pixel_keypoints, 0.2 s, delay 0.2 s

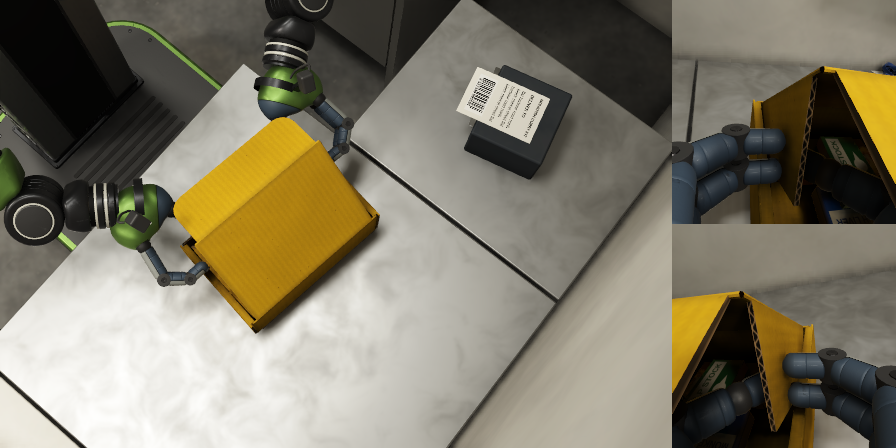R -166 56 1171, 79 59 19, -58 81 -11, 1, tips 0 -10 130, 12 8 129, -12 9 130. L -14 -77 1206, 44 89 10, -86 45 -24, 0, tips 0 9 129, 12 -8 130, -12 -8 130. Base. Camera 2030, 1 -25 -97

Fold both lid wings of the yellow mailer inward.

R301483500385544501368580499t500489500i500510501m500510500 L451298501484420501494412501t500494496i500502500m500506496 B500500500
